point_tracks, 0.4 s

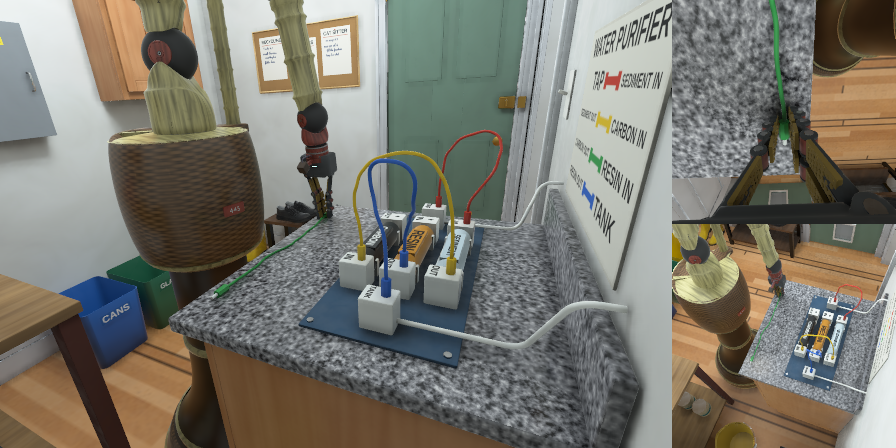R -32 -38 1040, 11 89 45, -90 -10 42, 14. Base. Camera 357, -6 -93 -36
0: (319.2, 172.7, 0.986)
1: (329.4, 210.9, 1.033)
2: (319.4, 209.9, 1.047)
base: (0.000, 0.000, 0.000)

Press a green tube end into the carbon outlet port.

0: (318.6, 166.0, 0.978)
1: (326.9, 204.6, 1.028)
2: (321.0, 204.1, 1.036)
